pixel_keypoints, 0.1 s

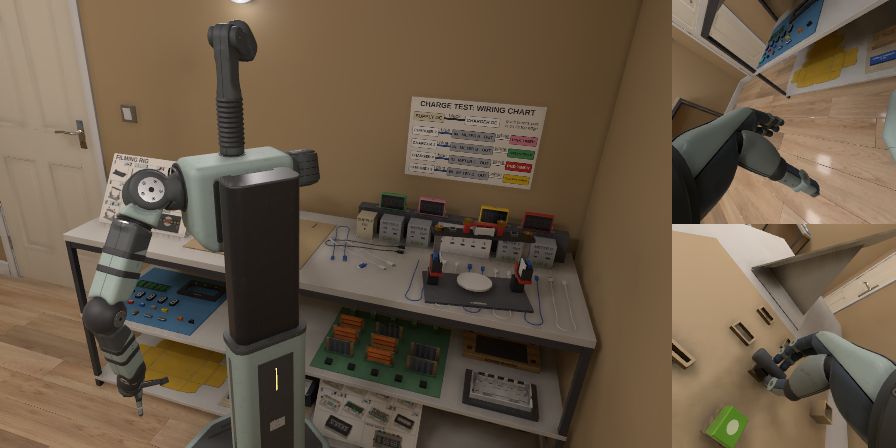R -387 -19 1994, -5 91 40, -95 -16 26, 19, tips 13 23 104, 20 55 105, 5 55 105, -8 34 56. L -603 539 1441, -3 91 42, 56 36 -75, 81, tips 13 10 103, 18 -89 104, 3 -90 105, -11 -90 102. Base. Camera 1620, 3 -92 -40

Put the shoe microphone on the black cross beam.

R406452500411493501404491499t500503500i500495500m500496500r500500500 L295718500305780500297748500t500500500 B500500500
